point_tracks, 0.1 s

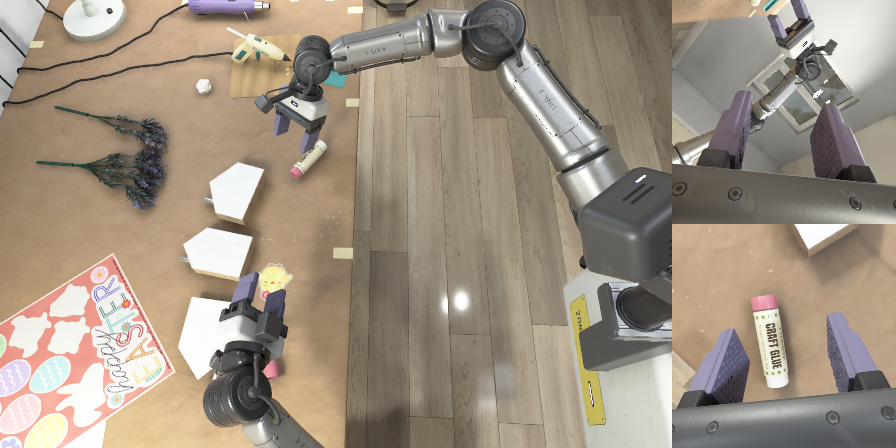R -89 -186 1005, -26 73 63, -77 -55 32, 64. L -120 108 765, 10 -77 62, -65 -53 -55, 50. Camera 1676, -8 -41 -91
0: (306.0, 84.5, 0.928)
1: (308.3, 145.7, 0.991)
2: (279.1, 126.3, 1.018)
10: (244.8, 360.1, 0.690)
11: (245.0, 279.7, 0.746)
12: (276.4, 298.9, 0.784)

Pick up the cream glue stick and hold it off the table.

0: (310.9, 91.8, 0.937)
1: (314.4, 151.2, 1.004)
2: (285.4, 131.8, 1.031)
10: (244.9, 360.2, 0.690)
11: (247.4, 279.0, 0.744)
12: (274.5, 299.8, 0.787)
